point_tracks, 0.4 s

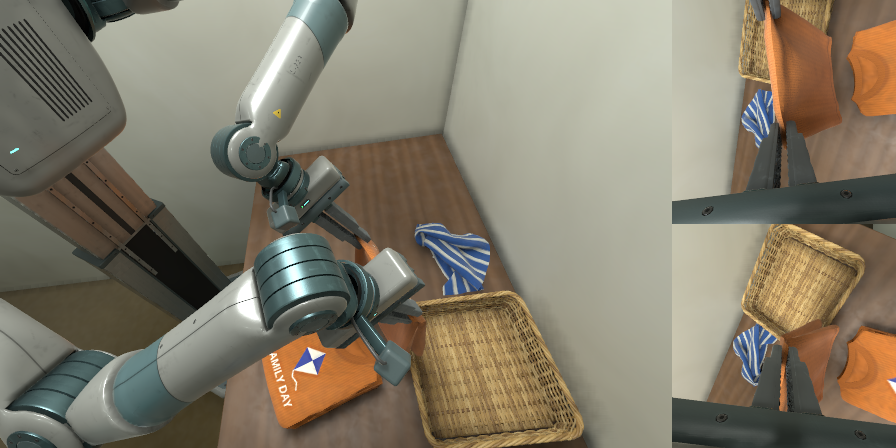R 112 135 460, 55 32 77, -71 66 24, 8. L 43 26 552, 63 47 62, -71 66 23, 8. Base. Camera 764, -12 -61 -79
0: (372.1, 301.3, 0.368)
1: (414.6, 305.3, 0.457)
2: (400.7, 315.9, 0.463)
10: (314.6, 204.5, 0.478)
11: (353.0, 242.2, 0.555)
12: (364.2, 232.3, 0.549)
base: (0.000, 0.000, 0.000)

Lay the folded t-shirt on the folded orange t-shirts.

0: (375.2, 302.7, 0.366)
1: (418.0, 307.1, 0.454)
2: (404.3, 317.0, 0.461)
10: (319.8, 203.1, 0.478)
11: (357.7, 241.6, 0.554)
12: (368.6, 232.4, 0.547)
